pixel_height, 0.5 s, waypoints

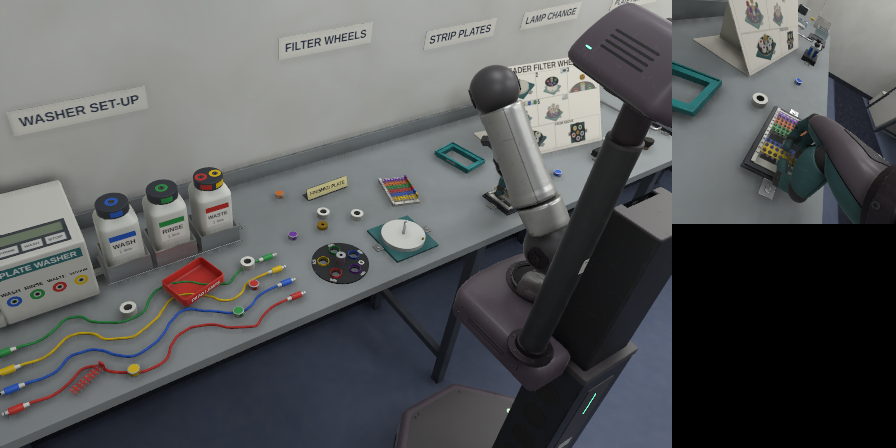R 563 976 1331, -11 98 18, 85 0 53, 5, tips 17 32 107, 18 60 108, 7 45 62, -10 43 55, -22 41 51. Base. Camera 1007, 4 64 76, 100 -6 0

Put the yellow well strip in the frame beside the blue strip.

R502197018501499501495t501504497i501494497m500499501r500500500l500500500
